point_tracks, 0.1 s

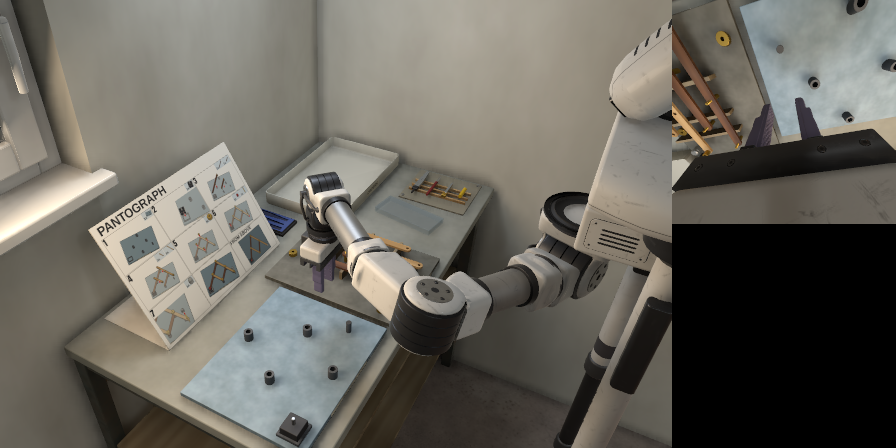R -25 119 1205, -1 81 59, -48 51 -71, 32. Camera 928, 1 -81 -59
0: (323.1, 233.9, 1.135)
1: (329.2, 272.4, 1.224)
2: (317.0, 286.6, 1.187)

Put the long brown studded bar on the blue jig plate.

0: (328.2, 219.6, 1.183)
1: (333.9, 257.5, 1.272)
2: (322.3, 270.7, 1.236)
